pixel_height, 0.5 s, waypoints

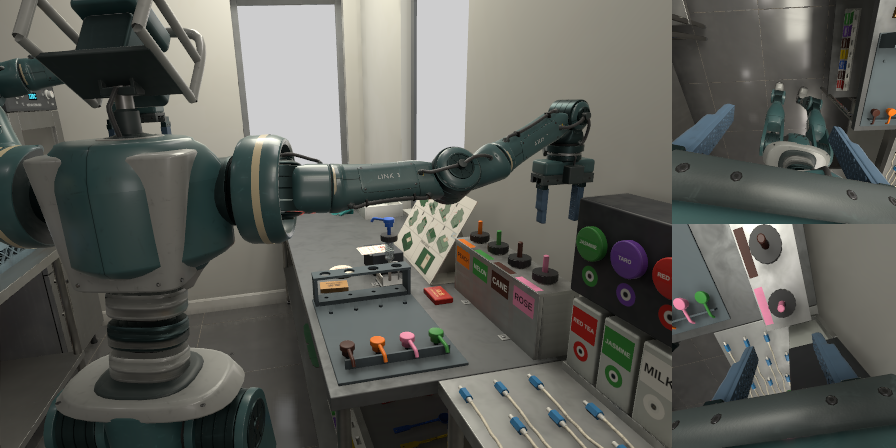R 461 267 899, -1 100 0, 99 1 14, 64. L -453 107 1018, 0 100 0, 100 0 -8, 110. Base. Camera 595, -1 28 96, 100 5 0

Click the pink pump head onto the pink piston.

R482261226500465499485 L143154487 B500500500
